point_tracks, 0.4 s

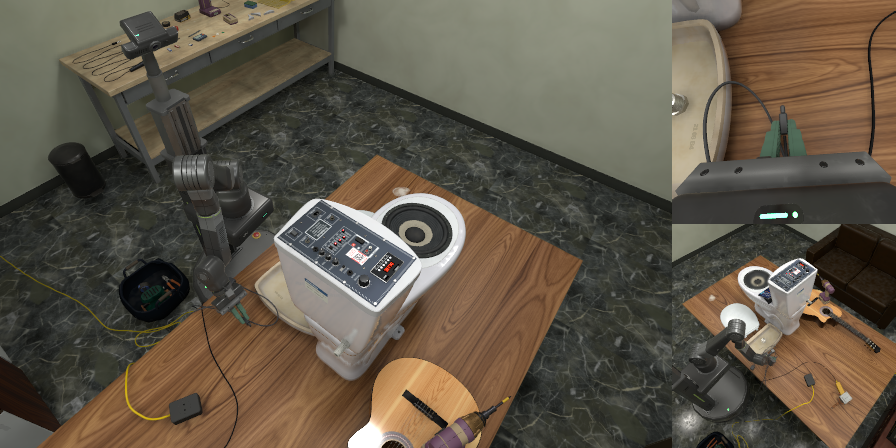R -331 339 1410, 43 82 39, -66 58 -49, 10. Camera 1351, 1 -64 -77
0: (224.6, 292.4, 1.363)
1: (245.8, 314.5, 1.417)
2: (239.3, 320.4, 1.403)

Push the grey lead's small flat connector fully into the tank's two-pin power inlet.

0: (222.1, 286.0, 1.331)
1: (242.7, 310.0, 1.383)
2: (238.3, 313.9, 1.373)
